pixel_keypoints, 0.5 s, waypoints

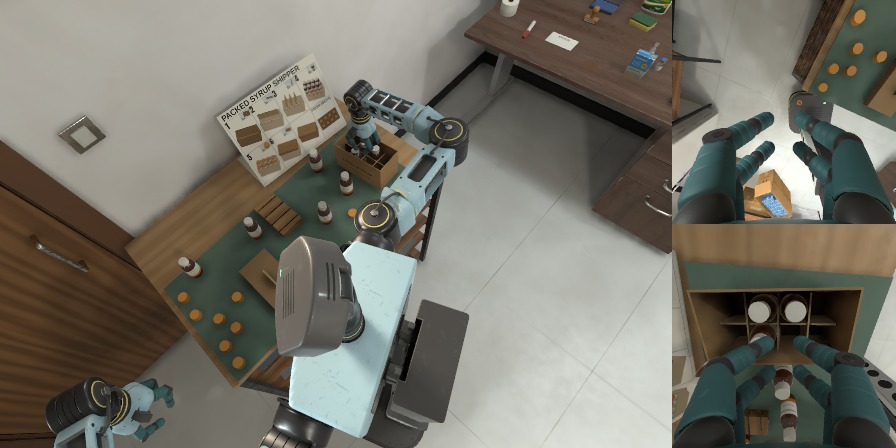R 92 -261 1244, 12 45 89, 76 53 -37, 19, tips 19 -18 131, 19 17 131, -19 18 131, -19 -17 131. L -373 387 779, 12 46 88, 36 -84 39, 20, tips 19 18 131, 19 -18 131, -19 -18 131, -19 18 131. Base. Camera 1148, -12 -46 -88

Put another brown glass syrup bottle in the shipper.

R473378456474409461485420458t500500500i500500500m500500500r500500500 L286772500328758502315791498t500500500i500499500m500499500r500501500 B500500500
